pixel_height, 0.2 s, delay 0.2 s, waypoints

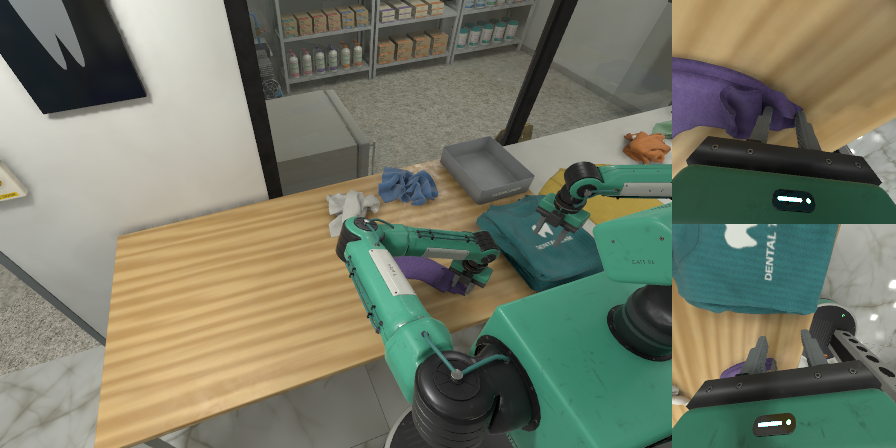R 591 790 654, 0 100 -1, 62 -1 -79, 49. L 377 976 603, -3 100 2, 82 4 -58, 35. Base. Camera 990, -2 74 67, 100 2 0

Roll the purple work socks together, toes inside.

R546235200 L458285011500500501486 B500500500
